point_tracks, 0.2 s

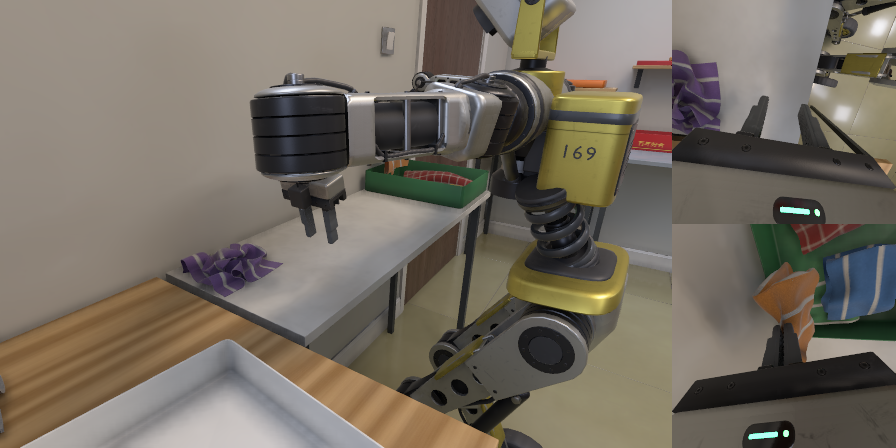R 211 -299 1438, -35 76 55, 74 58 -34, 3. L -28 16 774, 15 84 52, 79 22 -57, 42. Base. Camera 413, 1 -94 -35
0: (410.5, 105.9, 1.372)
1: (392.6, 135.7, 1.442)
2: (397.8, 139.1, 1.434)
10: (308.9, 174.0, 0.712)
11: (333.4, 235.6, 0.756)
12: (307.8, 228.0, 0.792)
base: (0.000, 0.000, 0.000)

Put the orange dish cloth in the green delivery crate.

0: (407.5, 114.0, 1.388)
1: (388.5, 141.9, 1.460)
2: (392.8, 145.1, 1.453)
10: (309.0, 173.9, 0.712)
11: (333.4, 235.5, 0.756)
12: (307.9, 227.9, 0.792)
